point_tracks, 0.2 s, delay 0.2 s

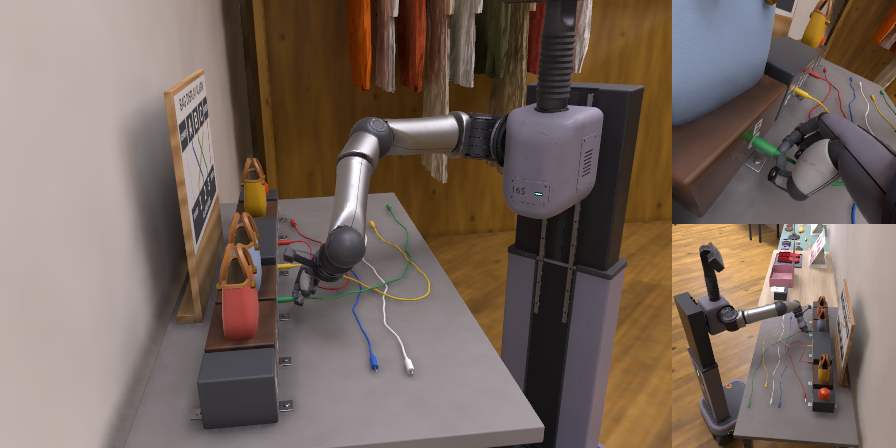R -82 153 1115, -44 86 27, -10 -34 93, 0, tips 13 31 90, 16 45 92, 6 38 53, -8 36 47. Base. Camera 562, -4 -94 -35
0: (319.9, 249.2, 1.083)
1: (293.8, 302.9, 1.106)
2: (293.5, 298.1, 1.124)
3: (0.013, 0.031, 0.090)
4: (0.016, 0.045, 0.092)
5: (0.006, 0.038, 0.053)
6: (-0.008, 0.036, 0.047)
base: (0.000, 0.000, 0.000)

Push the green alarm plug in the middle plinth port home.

0: (320.8, 249.0, 1.083)
1: (294.7, 302.7, 1.106)
2: (294.4, 297.9, 1.125)
3: (0.015, 0.036, 0.088)
4: (0.017, 0.038, 0.089)
5: (0.005, 0.038, 0.053)
6: (-0.009, 0.036, 0.047)
